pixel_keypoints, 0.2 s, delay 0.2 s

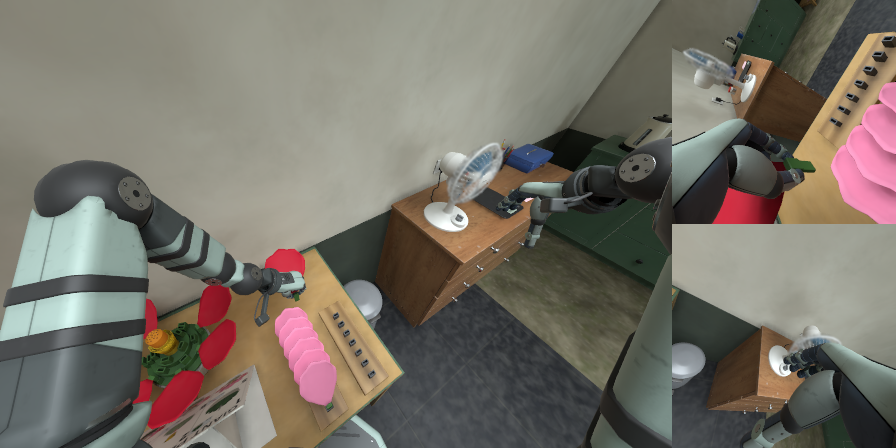R 345 -1 432, 0 71 71, 3 -71 71, 81, tips 13 -10 103, 18 89 104, 3 90 105, -11 90 102. L -121 208 662, -7 61 79, -89 32 -33, 3, tips 13 -29 104, 13 -53 105, 6 -38 53, -8 -34 48. Base. Camera 826, 0 -71 -71

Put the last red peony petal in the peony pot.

R720416500 L402575435411602452416599447t501486495i502514495m500500500r500499499 B500500500
